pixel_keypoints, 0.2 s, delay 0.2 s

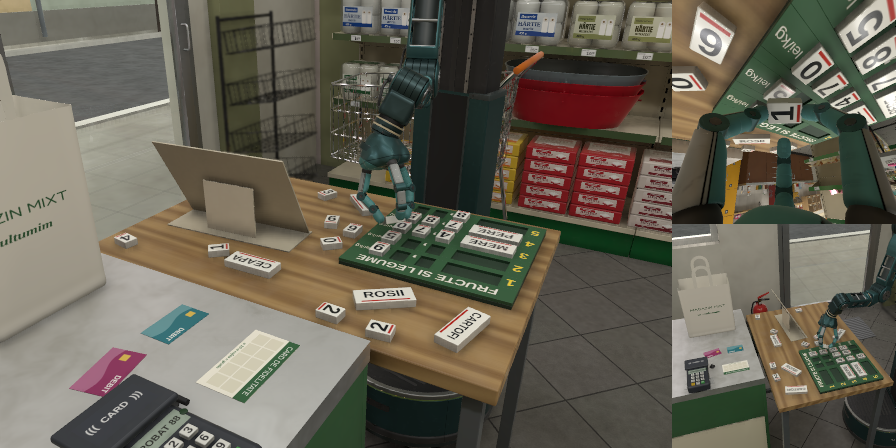R 114 -21 1068, 18 98 -1, 93 -17 -31, 45, tips 0 -29 152, 27 16 153, -28 16 153. Base. Camera 500, 0 -91 -42

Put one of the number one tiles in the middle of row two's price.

R575407448566501469590494501t500506498i494496498m500500500 B500500500
